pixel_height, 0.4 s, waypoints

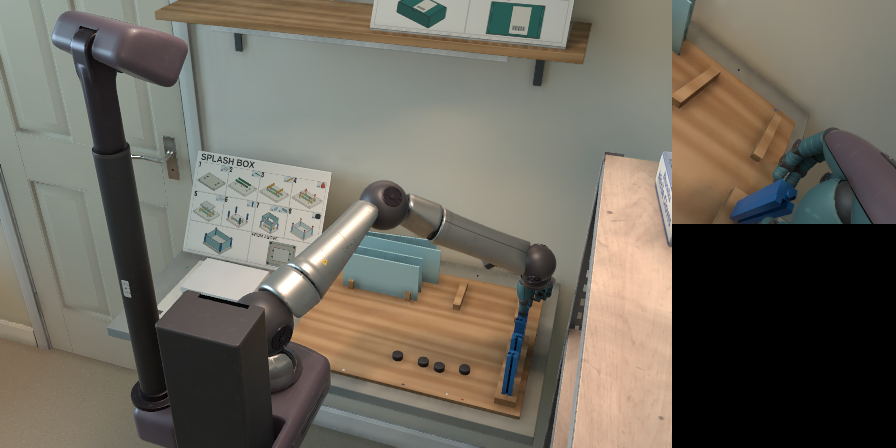R 434 1071 1342, 0 100 0, 35 0 94, 34, tips 15 22 125, 24 71 125, 6 72 125, -10 40 66, -21 39 60. Base. Camera 1202, 0 53 85, 100 1 0

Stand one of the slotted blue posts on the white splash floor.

R523307130500500500485t500505500i500495501m500496500r500500500l500500500
